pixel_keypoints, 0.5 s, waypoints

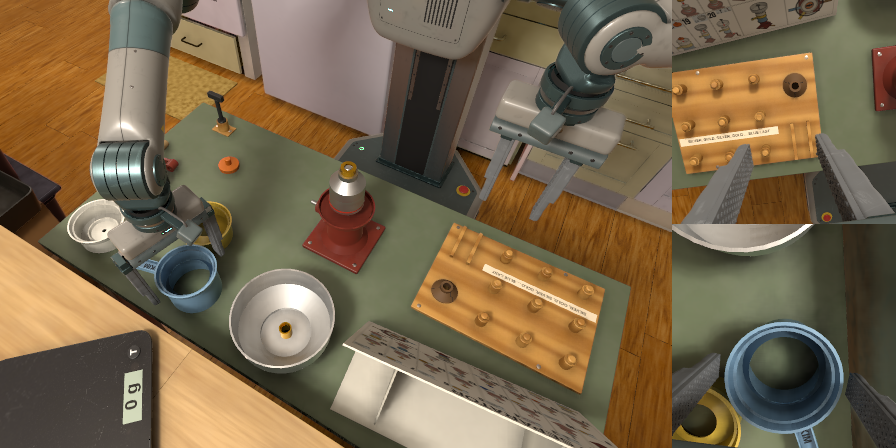R -262 83 738, -2 58 82, -70 58 -42, 124. L 253 -35 606, -1 58 81, -87 -41 28, 63. Base. Camera 716, 2 -58 -82

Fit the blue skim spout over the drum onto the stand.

R329510496378537489320601503 L709369499646445499702479501 B500500500
